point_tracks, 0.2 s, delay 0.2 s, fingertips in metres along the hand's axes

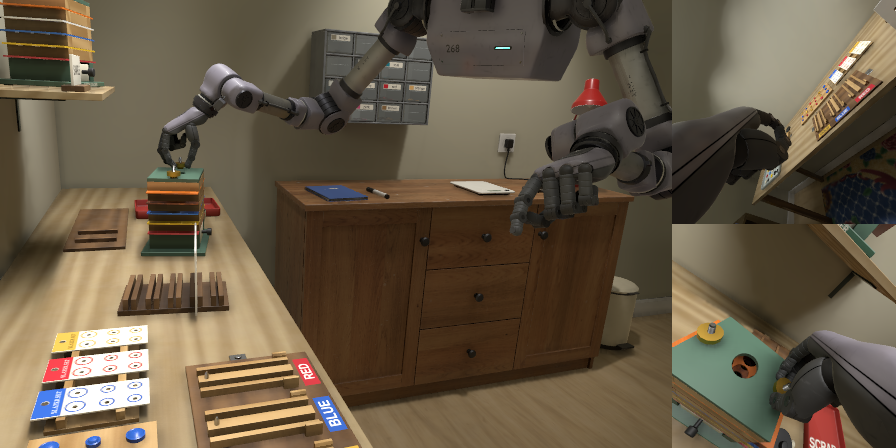R -380 -149 1292, -5 96 26, -98 1 -22, 18, tips 17 30 124, 22 62 124, 5 65 125, -11 40 61, -27 38 56. L 278 21 669, -15 95 -27, 80 28 52, 0, tips 32 -78 94, 26 -110 121, 5 -40 64, -11 -38 59, -27 -36 54. Base. Camera 396, 5 -97 -26
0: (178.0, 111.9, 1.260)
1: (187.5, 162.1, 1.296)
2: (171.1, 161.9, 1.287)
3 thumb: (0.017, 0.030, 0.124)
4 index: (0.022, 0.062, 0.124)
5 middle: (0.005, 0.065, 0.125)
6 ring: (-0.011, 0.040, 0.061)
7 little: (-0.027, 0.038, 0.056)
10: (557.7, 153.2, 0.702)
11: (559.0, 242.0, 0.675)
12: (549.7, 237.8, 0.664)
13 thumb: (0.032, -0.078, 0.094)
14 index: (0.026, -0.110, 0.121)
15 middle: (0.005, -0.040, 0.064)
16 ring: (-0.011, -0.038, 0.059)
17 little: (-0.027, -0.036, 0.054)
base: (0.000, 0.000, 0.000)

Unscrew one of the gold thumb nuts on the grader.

0: (178.6, 111.4, 1.263)
1: (183.5, 160.9, 1.304)
2: (176.5, 162.0, 1.284)
3 thumb: (0.017, 0.058, 0.113)
4 index: (0.021, 0.051, 0.120)
5 middle: (0.005, 0.050, 0.119)
6 ring: (-0.011, 0.041, 0.056)
7 little: (-0.027, 0.038, 0.053)
10: (556.9, 153.2, 0.703)
11: (558.4, 241.9, 0.675)
12: (549.1, 237.7, 0.664)
14 index: (0.027, -0.110, 0.121)
15 middle: (0.005, -0.040, 0.065)
